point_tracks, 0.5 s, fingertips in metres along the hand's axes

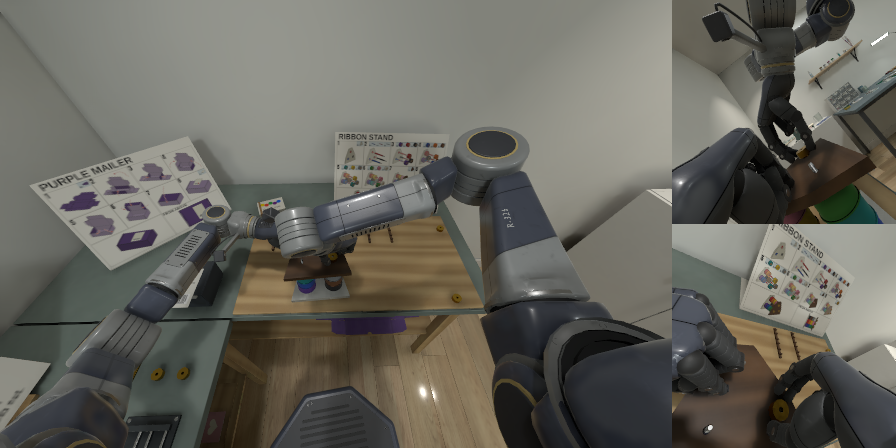R -9 79 577, 0 68 73, 54 -62 57, 29, tips 14 24 125, 24 69 126, 6 68 125, -10 42 57, -22 41 52. L -82 65 606, 71 53 46, -69 43 58, 0, tips 21 -44 80, 17 -47 124, 6 -44 75, -10 -40 66, -23 -38 59. Base. Camera 643, 0 -68 -73
0: (330.7, 221.8, 0.489)
1: (326.0, 260.4, 0.563)
2: (336.6, 247.1, 0.591)
3 thumb: (0.014, 0.024, 0.125)
4 index: (0.024, 0.069, 0.126)
5 middle: (0.006, 0.068, 0.125)
6 ring: (-0.010, 0.042, 0.057)
7 little: (-0.022, 0.041, 0.052)
10: (267.0, 223.6, 0.551)
11: (302.6, 248.3, 0.612)
12: (307.1, 245.6, 0.601)
13 thumb: (0.021, -0.044, 0.080)
14 index: (0.017, -0.047, 0.124)
15 middle: (0.006, -0.044, 0.075)
16 ring: (-0.010, -0.040, 0.066)
17 little: (-0.023, -0.038, 0.059)
base: (0.000, 0.000, 0.000)

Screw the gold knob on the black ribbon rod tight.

0: (331.3, 222.1, 0.490)
1: (336.5, 261.6, 0.562)
2: (327.4, 246.8, 0.594)
3 thumb: (0.015, 0.023, 0.125)
4 index: (0.023, 0.071, 0.126)
5 middle: (0.006, 0.070, 0.125)
6 ring: (-0.010, 0.041, 0.063)
7 little: (-0.021, 0.040, 0.058)
10: (269.1, 226.3, 0.559)
11: (303.4, 250.9, 0.621)
12: (308.0, 248.3, 0.610)
14 index: (0.019, -0.035, 0.119)
16 ring: (-0.010, -0.041, 0.066)
